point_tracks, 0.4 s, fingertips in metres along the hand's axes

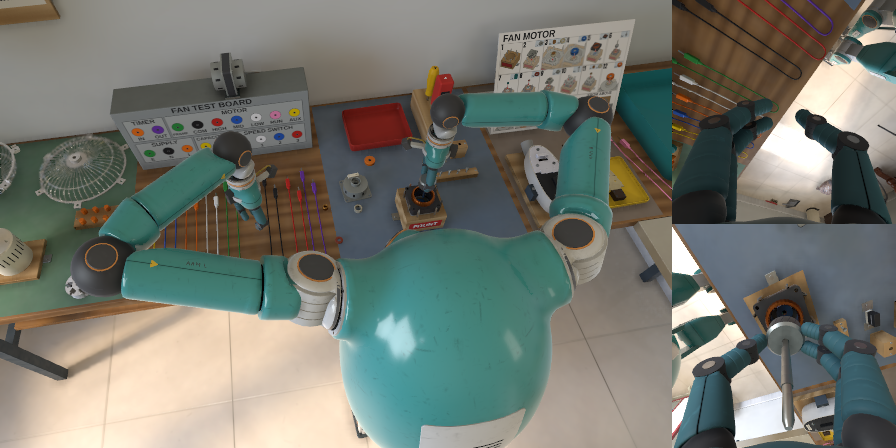R 236 -115 1127, 0 53 85, 19 -84 52, 36, tips 0 -27 145, 12 26 147, -12 26 146. L -191 -12 1024, 1 54 84, 62 65 -43, 25, tips 0 22 146, 12 -21 147, -12 -20 147. Base. Camera 1068, -1 -52 -85
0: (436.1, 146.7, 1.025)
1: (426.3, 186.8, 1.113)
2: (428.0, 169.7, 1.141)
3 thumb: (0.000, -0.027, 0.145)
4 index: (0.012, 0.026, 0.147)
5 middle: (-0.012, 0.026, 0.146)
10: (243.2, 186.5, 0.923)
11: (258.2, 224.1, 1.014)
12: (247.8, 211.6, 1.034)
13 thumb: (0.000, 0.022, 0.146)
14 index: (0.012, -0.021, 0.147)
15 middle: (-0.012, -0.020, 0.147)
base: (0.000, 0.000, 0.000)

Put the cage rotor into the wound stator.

0: (434.1, 156.5, 1.054)
1: (424.6, 192.5, 1.145)
2: (425.8, 180.1, 1.166)
3 thumb: (0.000, -0.012, 0.141)
4 index: (0.012, 0.014, 0.143)
5 middle: (-0.012, 0.014, 0.142)
10: (243.2, 186.5, 0.923)
11: (258.3, 224.1, 1.014)
12: (247.8, 211.6, 1.033)
14 index: (0.012, -0.020, 0.146)
15 middle: (-0.012, -0.019, 0.146)
